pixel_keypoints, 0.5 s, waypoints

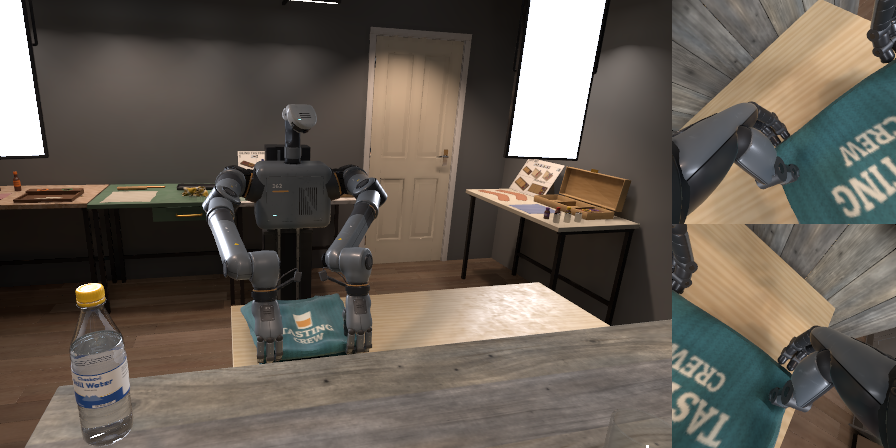R -164 320 1143, -11 80 59, 21 60 -77, 39, tips 16 19 124, 26 75 125, 6 75 125, -15 75 121. L 36 316 1197, -12 79 60, -20 -61 77, 40, tips 17 -19 123, 26 -75 125, 6 -76 124, -15 -76 121. Base. Camera 729, 3 -96 -28

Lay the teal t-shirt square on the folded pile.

R437621498435658497437689487t500495500i500505500m500505500r500505500 L519615497510649496516678487t500505500i500495500m500495500r500495500 B500500500
